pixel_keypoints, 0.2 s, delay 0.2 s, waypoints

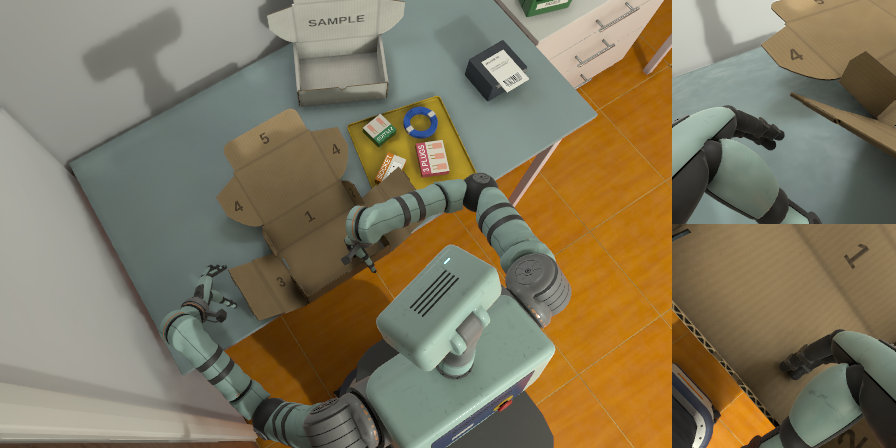R 68 91 1496, 35 70 62, -50 -42 76, 74, tips 13 -6 104, 17 80 107, 3 82 106. L -267 154 1474, 53 8 84, 34 89 -30, 81, tips 13 11 103, 18 -89 104, 4 -90 105. Base. Camera 2256, -2 -34 -94

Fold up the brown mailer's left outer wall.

R510504506537568501516541506t500502501i501508498m500507500 L350562527399587510388534515t500500501i500500500m500500500 B500500500
